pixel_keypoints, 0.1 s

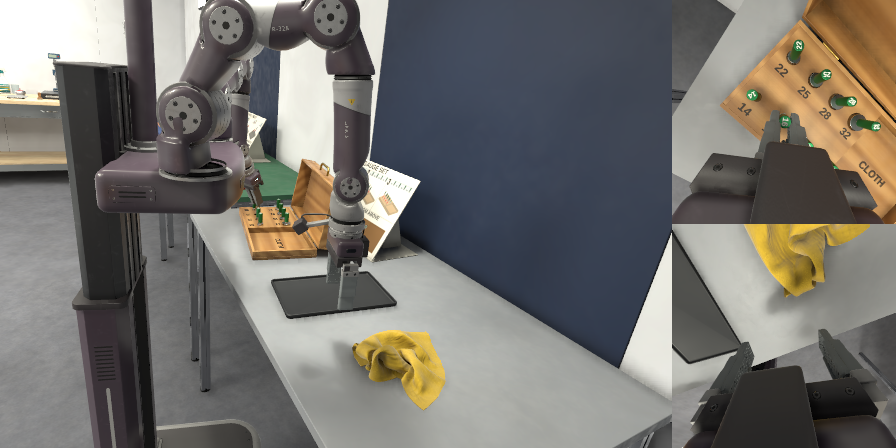R 7 133 849, -10 94 34, 23 35 -91, 94. L -298 -88 1581, 19 76 62, 78 27 -57, 14. Base. Camera 562, 9 -94 -34

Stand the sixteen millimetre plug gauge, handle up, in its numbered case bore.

R508515500496577500509619500 L409424500422465502418463497 B500500500
